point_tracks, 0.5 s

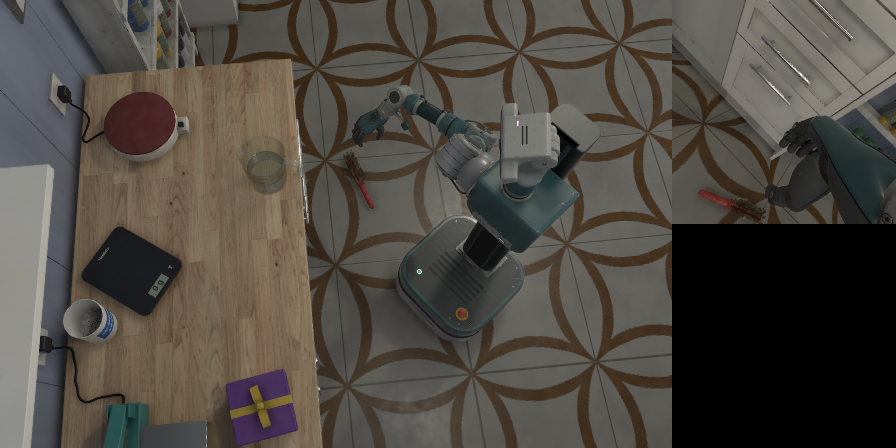R 122 -306 2125, -1 41 91, -93 33 -16, 54, tips 15 12 124, 21 81 126, 4 81 125, -12 81 122, -28 84 109. Camera 2388, -1 -35 -94
0: (370.6, 120.4, 2.015)
1: (377.7, 136.1, 2.131)
2: (358.9, 142.3, 2.119)
3: (0.015, 0.012, 0.124)
4: (0.021, 0.081, 0.126)
5: (0.004, 0.081, 0.125)
6: (-0.012, 0.081, 0.122)
7: (-0.028, 0.084, 0.109)

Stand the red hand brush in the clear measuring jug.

0: (370.0, 127.4, 2.061)
1: (376.9, 142.4, 2.176)
2: (358.6, 148.5, 2.164)
5: (0.004, 0.082, 0.125)
6: (-0.012, 0.082, 0.122)
